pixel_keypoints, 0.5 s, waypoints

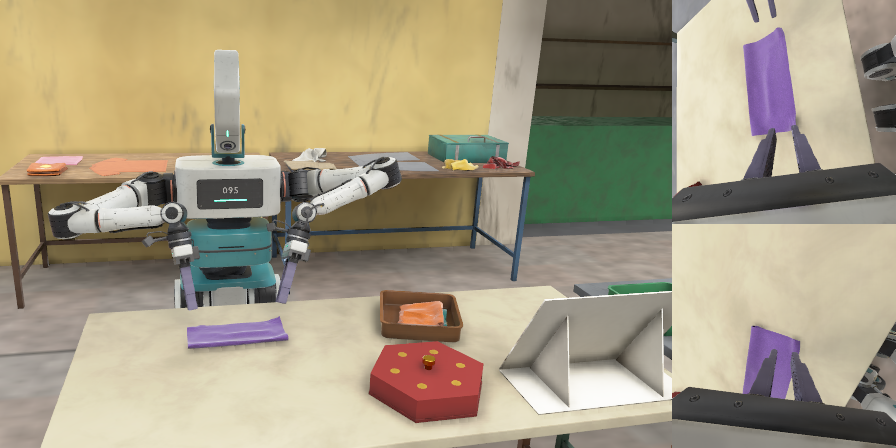R -398 224 1679, 19 98 -1, -31 7 95, 25. L -156 215 1748, -24 95 -17, -24 12 96, 29. Base. Camera 1606, 4 -95 -30

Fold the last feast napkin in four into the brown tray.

R340543490350607489345607493 L446544484436604490443607488
